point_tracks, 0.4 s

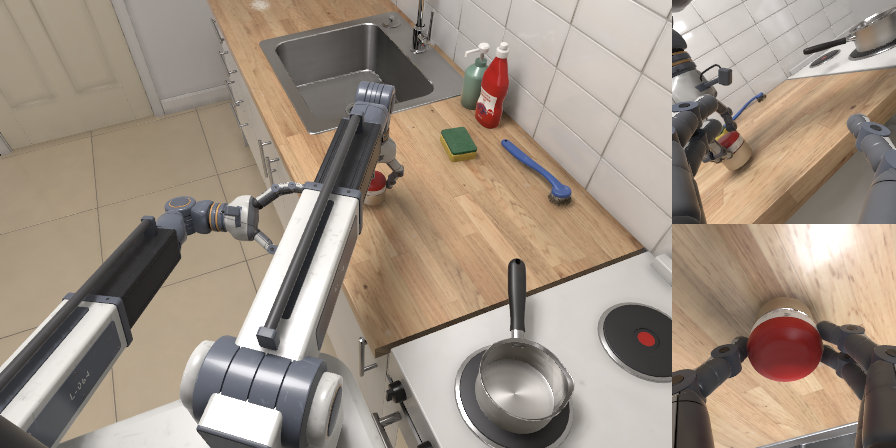R 84 -94 1127, 5 55 83, -99 -5 9, 54, tips 0 -36 145, 12 34 146, -12 35 146. L -75 -8 1002, 99 3 -12, -5 99 -12, 110, tips 0 64 146, 12 -63 146, -12 -63 147. Camera 1755, -4 -66 -75
0: (372.9, 145.3, 1.027)
1: (388.3, 182.1, 1.124)
2: (355.7, 180.6, 1.131)
3: (0.000, -0.036, 0.145)
4: (0.012, 0.034, 0.146)
5: (-0.012, 0.035, 0.146)
10: (240.0, 217.2, 1.017)
11: (296.0, 251.5, 0.994)
12: (299.8, 187.3, 1.010)
13: (0.000, 0.064, 0.146)
14: (0.012, -0.063, 0.146)
15: (-0.012, -0.063, 0.147)

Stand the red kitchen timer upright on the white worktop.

0: (372.9, 147.3, 1.032)
1: (384.9, 183.6, 1.130)
2: (359.0, 182.3, 1.135)
3: (0.000, -0.013, 0.139)
4: (0.012, 0.017, 0.142)
5: (-0.012, 0.018, 0.142)
10: (240.0, 217.2, 1.017)
11: (296.0, 251.5, 0.994)
12: (299.8, 187.4, 1.010)
13: (0.000, 0.064, 0.145)
14: (0.012, -0.064, 0.147)
